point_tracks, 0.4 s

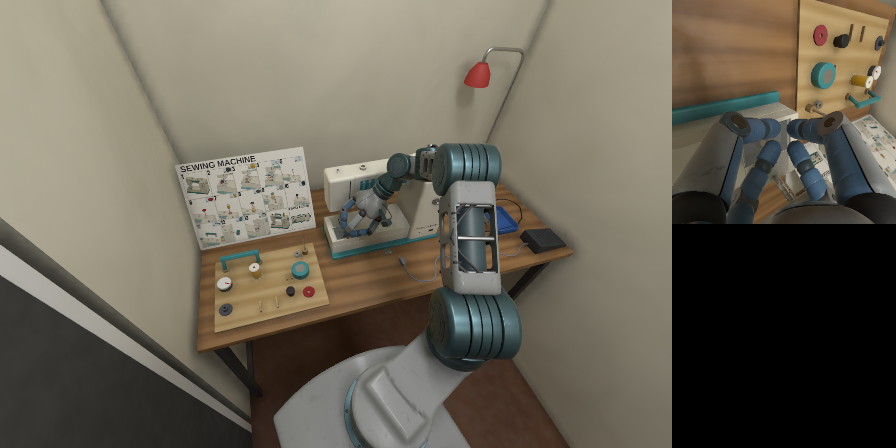R 44 14 916, -54 65 54, -74 -67 7, 18, tips 0 -18 158, 18 0 157, 0 19 157, -18 0 157. Base. Head -26 47. Camera 1532, 0 -68 -74
0: (371.3, 201.8, 0.852)
1: (353.1, 231.4, 0.915)
2: (344.4, 223.5, 0.917)
3: (0.000, -0.018, 0.158)
4: (0.018, 0.000, 0.157)
5: (0.000, 0.019, 0.157)
6: (-0.018, 0.000, 0.157)
base: (0.000, 0.000, 0.000)
head: (-0.455, 0.826)

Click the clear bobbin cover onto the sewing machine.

0: (372.9, 201.6, 0.846)
1: (354.5, 231.5, 0.909)
2: (345.7, 223.6, 0.911)
4: (0.018, 0.000, 0.158)
6: (-0.019, 0.000, 0.157)
